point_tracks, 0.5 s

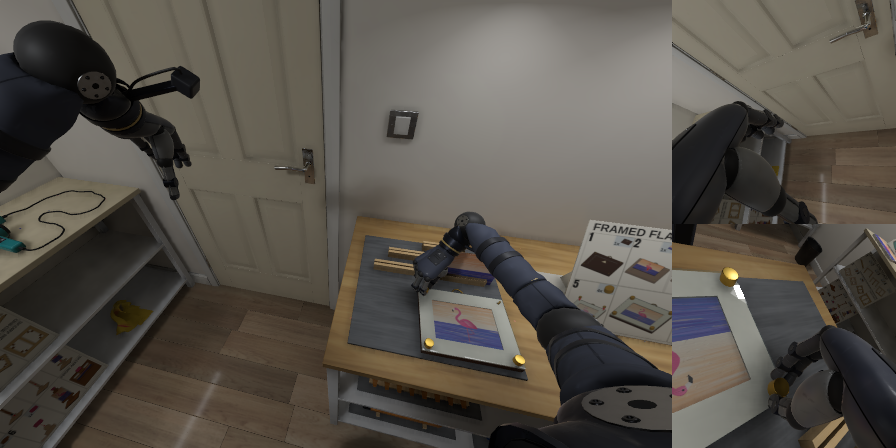R 268 190 746, 0 75 67, -88 31 -35, 13, tips 14 32 124, 24 60 125, 6 61 125, -10 43 56, -22 42 51. L -295 -91 471, 0 75 67, 29 64 -72, 96, tips 15 12 123, 21 -106 124, 4 -106 125, -13 -107 122, -28 -104 102. Base. Camera 686, 0 -75 -66
0: (435.8, 261.0, 0.667)
1: (429.2, 284.8, 0.752)
2: (420.7, 289.3, 0.741)
3: (0.014, 0.032, 0.124)
4: (0.024, 0.060, 0.125)
5: (0.006, 0.061, 0.125)
6: (-0.010, 0.043, 0.056)
7: (-0.022, 0.042, 0.051)
10: (146.0, 107.4, 0.391)
11: (172.6, 191.7, 0.430)
12: (182.6, 160.6, 0.513)
13: (0.015, 0.012, 0.123)
14: (0.021, -0.106, 0.124)
15: (0.004, -0.106, 0.125)
16: (-0.013, -0.107, 0.122)
17: (-0.028, -0.104, 0.102)
base: (0.000, 0.000, 0.000)

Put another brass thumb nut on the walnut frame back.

0: (435.5, 260.9, 0.667)
1: (428.3, 287.6, 0.745)
2: (421.3, 286.6, 0.748)
3: (0.016, 0.047, 0.119)
4: (0.023, 0.054, 0.123)
5: (0.005, 0.052, 0.122)
6: (-0.011, 0.043, 0.056)
10: (146.2, 107.4, 0.392)
11: (172.7, 191.6, 0.430)
12: (182.7, 160.6, 0.513)
